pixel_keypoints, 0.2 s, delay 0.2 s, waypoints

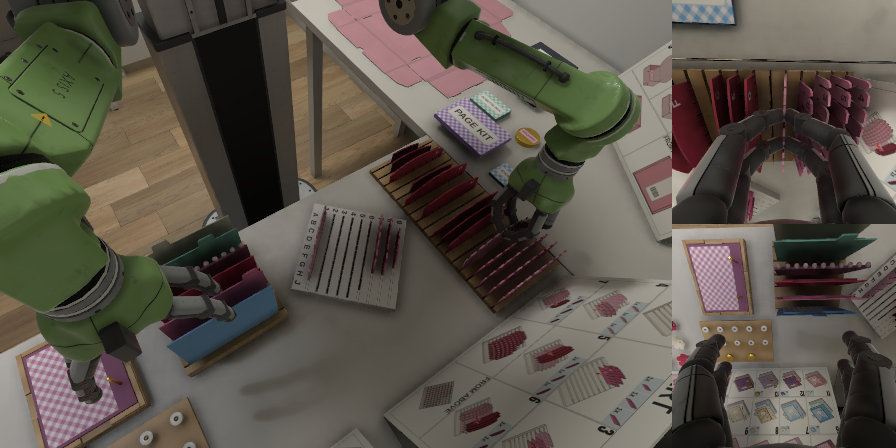R -192 120 415, -4 51 86, 83 -47 31, 126, tips 18 -74 147, 18 74 147, -18 74 147, -18 -74 147. L 316 4 703, -8 61 79, 55 69 -47, 0, tips 19 6 146, 18 -6 146, -18 -6 146, -18 6 145. Base. Camera 654, 4 -51 -86

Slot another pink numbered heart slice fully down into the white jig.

R267609500251727500383614500 L709426484679503486671491486t500469477i500544464m500542465r500459467 B500500500
